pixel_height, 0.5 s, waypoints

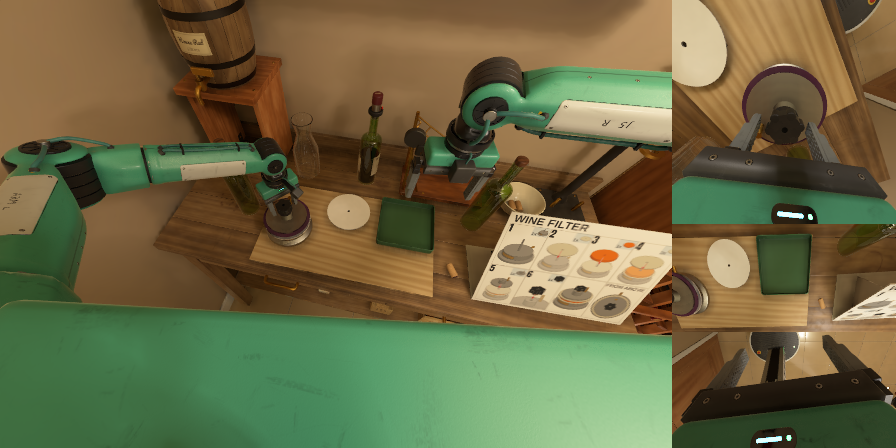R 210 413 333, 0 100 0, 100 0 -5, 110. L -165 662 476, 0 100 0, -81 0 -59, 66. Base. Head 3 58. Camera 800, 0 85 53, 100 0 0

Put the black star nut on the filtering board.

R438191387 L283205138501524500460 B501500501
